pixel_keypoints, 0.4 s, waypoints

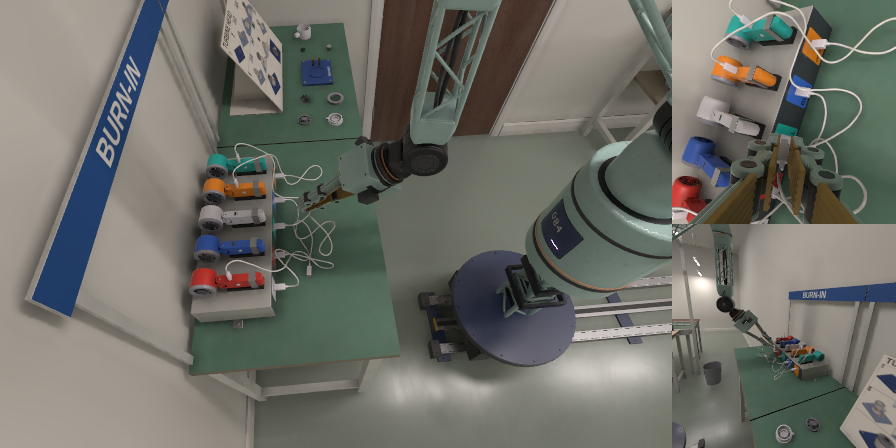R -69 -53 904, -71 28 64, 69 15 71, 11. Base. Camera 892, -1 -52 -85

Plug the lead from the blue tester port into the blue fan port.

R481448441446473455452481439 B500500500
